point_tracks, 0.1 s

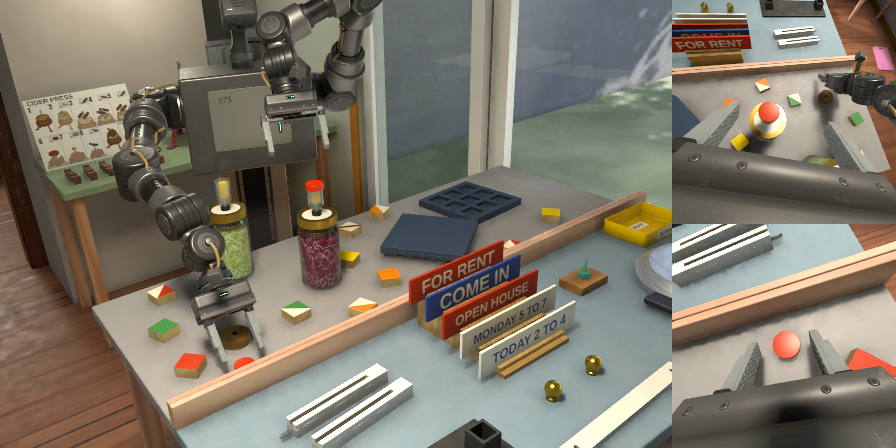R -178 237 1193, 39 89 -22, -86 26 -44, 64. L -81 -171 1380, 20 93 -30, -97 15 -19, 110. Base. Camera 737, -6 -91 -41
0: (218.1, 290.3, 1.220)
1: (260.5, 341.2, 1.211)
2: (219.4, 356.7, 1.174)
10: (287.7, 96.4, 1.415)
11: (268.0, 148.5, 1.368)
12: (326.7, 140.8, 1.392)
base: (0.000, 0.000, 0.000)

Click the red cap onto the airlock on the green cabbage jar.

0: (219.9, 296.9, 1.220)
1: (260.7, 348.4, 1.210)
2: (222.9, 362.9, 1.176)
10: (287.7, 96.4, 1.415)
11: (268.1, 148.6, 1.368)
12: (326.8, 140.9, 1.392)
